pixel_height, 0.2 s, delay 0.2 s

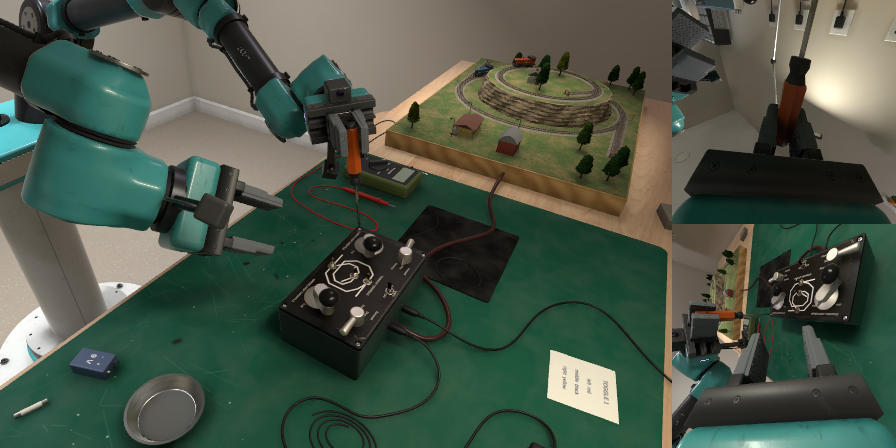R -73 316 418, 81 50 30, -13 66 -74, 44. L 32 260 539, 22 0 -98, 97 -12 22, 17. Camera 465, 3 60 80, 100 -4 0

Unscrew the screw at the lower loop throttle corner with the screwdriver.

R261225149500500500500 L350138204503529495483
